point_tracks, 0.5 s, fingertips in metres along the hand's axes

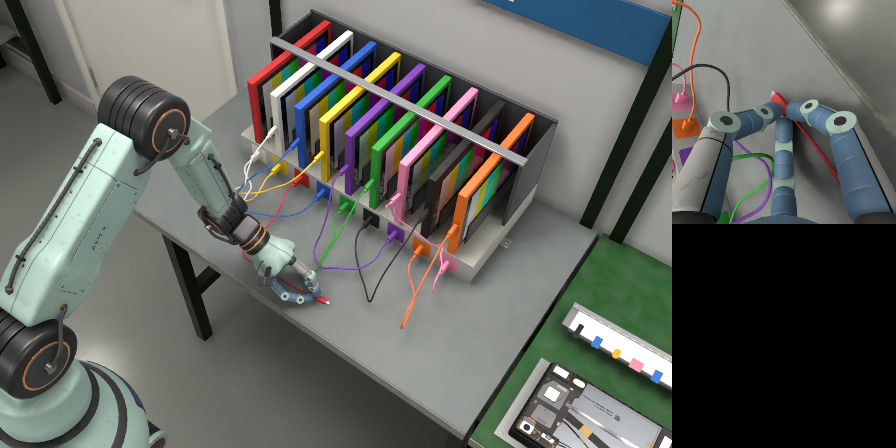R -51 140 1394, 67 66 34, -61 22 76, 5, tips 0 -11 147, 10 5 147, -9 5 147. Base. Camera 1205, -1 -62 -79
0: (269.4, 253.2, 1.353)
1: (313.9, 289.8, 1.384)
2: (306.8, 291.6, 1.404)
3 thumb: (0.000, -0.011, 0.147)
4 index: (0.010, 0.005, 0.147)
5 middle: (-0.009, 0.005, 0.147)
base: (0.000, 0.000, 0.000)

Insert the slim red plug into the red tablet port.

0: (269.6, 255.0, 1.358)
1: (314.0, 291.4, 1.389)
2: (306.9, 293.2, 1.409)
4 index: (0.010, 0.005, 0.146)
